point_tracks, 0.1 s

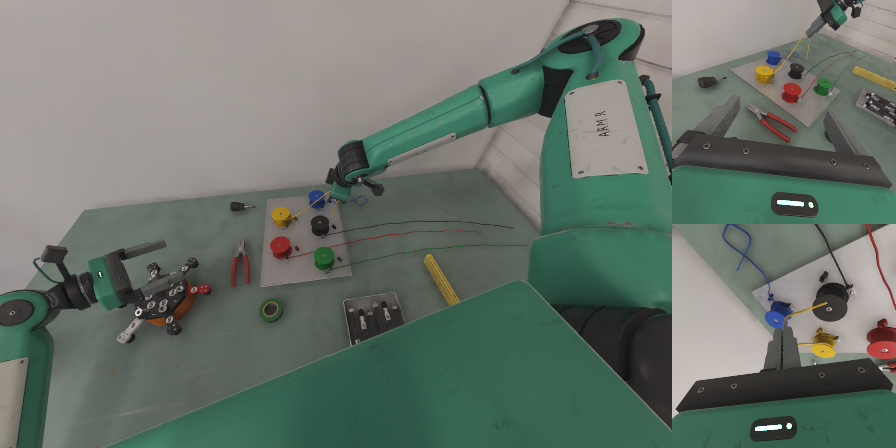R -2 -101 707, -22 19 96, -24 94 -24, 0. L -389 83 520, 69 -32 65, 70 54 -47, 110. Base. Head -20 50. Camera 642, 0 -64 -77
0: (344.4, 176.0, 0.592)
1: (335.3, 187.9, 0.710)
2: (333.7, 193.8, 0.705)
10: (95.0, 284.8, 0.442)
11: (177.2, 277.6, 0.490)
12: (157.7, 242.6, 0.551)
base: (0.000, 0.000, 0.000)
head: (-0.345, 0.874)

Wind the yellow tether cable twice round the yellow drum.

0: (350.0, 178.8, 0.644)
1: (342.5, 190.3, 0.762)
2: (340.5, 195.5, 0.757)
10: (95.1, 284.7, 0.442)
11: (177.2, 277.5, 0.490)
12: (157.8, 242.6, 0.551)
head: (-0.343, 0.875)
